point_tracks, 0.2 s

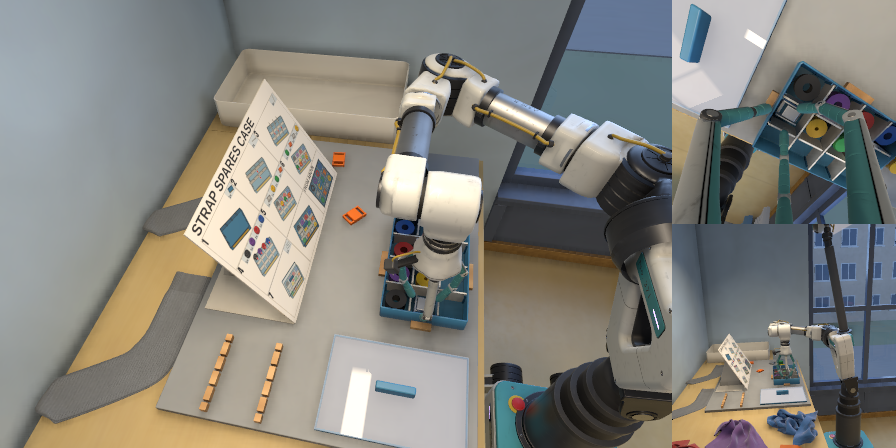R 169 149 827, 3 61 79, 20 -78 60, 44, tips 0 -28 200, 25 15 200, -25 15 200. Base. Camera 816, -3 -61 -79
0: (433.0, 267.5, 0.733)
1: (422.6, 316.5, 0.808)
2: (425.2, 286.5, 0.846)
3: (0.000, -0.028, 0.200)
4: (0.025, 0.015, 0.200)
5: (-0.025, 0.015, 0.200)
base: (0.000, 0.000, 0.000)

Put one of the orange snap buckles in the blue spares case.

0: (426.7, 253.4, 0.734)
1: (418.1, 308.0, 0.804)
2: (418.8, 270.5, 0.854)
3: (0.000, -0.038, 0.200)
4: (0.033, 0.018, 0.200)
5: (-0.033, 0.019, 0.200)
